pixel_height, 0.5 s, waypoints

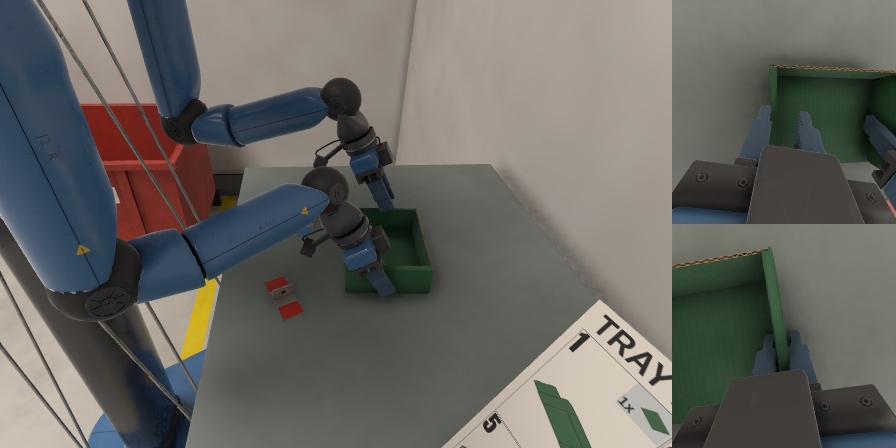R 103 523 505, 50 86 -4, 2 -6 -100, 16. L 115 453 677, 45 89 -11, -15 -5 -99, 30. Base. Camera 544, 2 61 79, 100 -3 0

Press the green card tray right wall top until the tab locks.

R385284020500500500495 L408214100487578525470 B500500500
